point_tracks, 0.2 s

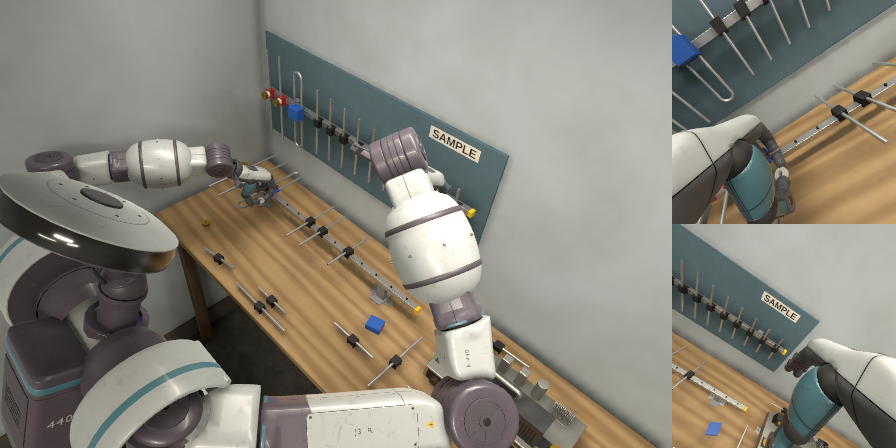R 170 -17 1059, -4 73 68, 73 -44 52, 119, tips 21 -14 152, 30 130 154, 6 130 155. L -256 -79 1670, 1 72 70, -74 48 -48, 6, tips 24 -39 133, 27 -74 135, 9 -56 78. Base. Camera 1211, 4 -73 -68
0: (421.5, 171.2, 0.978)
1: (391.3, 229.6, 1.023)
2: (432.7, 202.0, 1.095)
3: (0.021, -0.014, 0.152)
4: (0.030, 0.130, 0.154)
5: (0.006, 0.130, 0.155)
10: (256.5, 172.6, 1.586)
11: (257.6, 201.7, 1.664)
12: (263.6, 198.4, 1.676)
13: (0.024, -0.039, 0.133)
14: (0.027, -0.074, 0.135)
15: (0.009, -0.056, 0.078)
base: (0.000, 0.000, 0.000)

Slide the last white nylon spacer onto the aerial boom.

0: (421.7, 171.3, 0.978)
1: (391.5, 229.6, 1.024)
2: (432.8, 202.1, 1.095)
10: (254.0, 159.4, 1.627)
11: (255.9, 188.0, 1.706)
12: (260.5, 185.5, 1.716)
13: (0.025, -0.048, 0.129)
14: (0.029, -0.065, 0.131)
